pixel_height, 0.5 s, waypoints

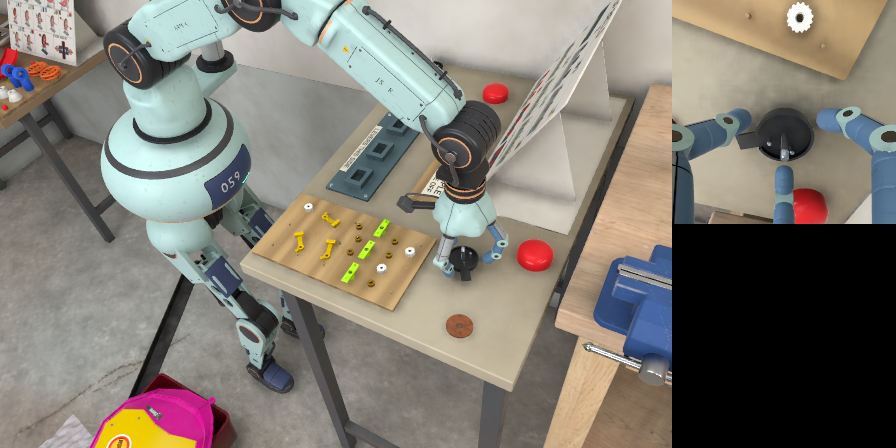R 102 724 584, 0 100 0, 68 0 74, 62, tips 0 -39 146, 34 20 146, -34 20 146. Base. Camera 744, -11 72 68, 99 16 0

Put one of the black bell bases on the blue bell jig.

R462256015500500500492t500504500i496497500m504497500
